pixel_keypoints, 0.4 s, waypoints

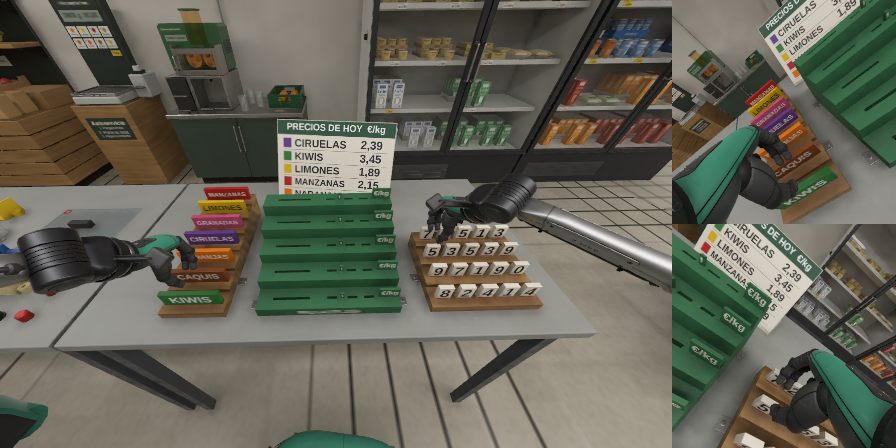R 254 21 577, -1 70 72, 0 -72 70, 28, tips 15 25 125, 24 68 126, 6 68 125, -10 40 66, -21 39 59. L -327 106 496, 1 70 71, 2 71 -70, 27, tips 15 -26 125, 24 -68 125, 6 -68 125, -10 -40 66, -22 -40 60. Base. Head 6 38. Camera 544, -1 -74 -67

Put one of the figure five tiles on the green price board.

R610473553596533551592515540t500500500m500500500r500500500l500500500 L321550571345613559356580563t500500500i500500500m500500500r500500500l500500499
